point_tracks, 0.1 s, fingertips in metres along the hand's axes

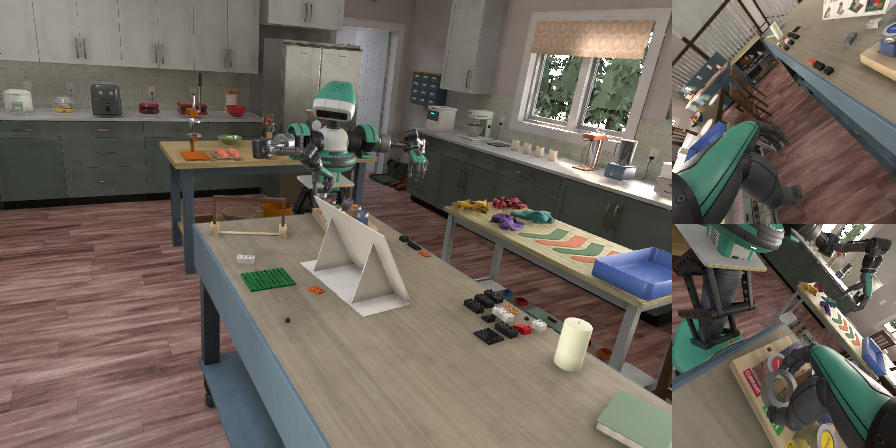R -70 -148 2200, -9 94 33, 70 -18 69, 51, tips 15 14 124, 24 79 125, 6 80 125, -10 43 56, -22 42 51. L 397 -239 2424, -8 93 35, -42 -35 84, 61, tips 15 -9 124, 24 -84 125, 6 -85 125, -10 -40 66, -22 -39 59. Base. Camera 770, 8 -94 -34
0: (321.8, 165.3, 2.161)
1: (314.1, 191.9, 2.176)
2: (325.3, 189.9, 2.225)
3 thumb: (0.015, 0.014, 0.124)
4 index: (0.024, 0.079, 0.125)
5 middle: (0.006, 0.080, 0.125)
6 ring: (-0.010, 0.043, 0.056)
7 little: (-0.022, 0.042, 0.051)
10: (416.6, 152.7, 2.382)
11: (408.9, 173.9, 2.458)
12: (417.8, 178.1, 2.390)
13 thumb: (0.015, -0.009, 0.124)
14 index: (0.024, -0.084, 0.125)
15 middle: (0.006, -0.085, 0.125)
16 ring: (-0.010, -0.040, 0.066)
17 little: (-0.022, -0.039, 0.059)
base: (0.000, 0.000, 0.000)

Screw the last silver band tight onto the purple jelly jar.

0: (327.9, 164.9, 2.175)
1: (322.3, 191.3, 2.193)
2: (329.4, 189.2, 2.237)
3 thumb: (0.016, 0.036, 0.120)
4 index: (0.023, 0.069, 0.124)
5 middle: (0.006, 0.068, 0.122)
6 ring: (-0.010, 0.044, 0.055)
7 little: (-0.021, 0.041, 0.051)
13 thumb: (0.015, -0.008, 0.124)
16 ring: (-0.010, -0.040, 0.065)
17 little: (-0.022, -0.040, 0.059)
